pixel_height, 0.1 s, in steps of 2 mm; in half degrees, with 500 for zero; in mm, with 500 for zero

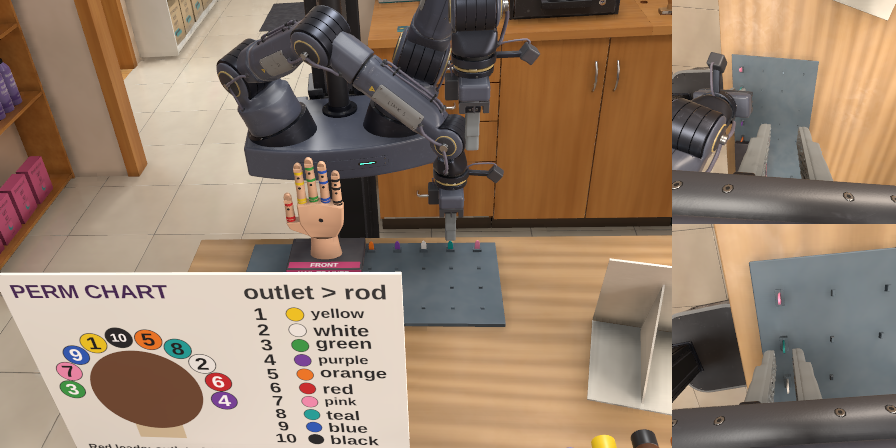R 159 874 1172, -1 100 0, -11 0 -99, 17. L 177 585 1044, 0 100 0, -12 0 -99, 27. Camera 1737, -5 58 81, 100 9 0

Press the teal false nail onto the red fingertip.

R449230432 L470137576
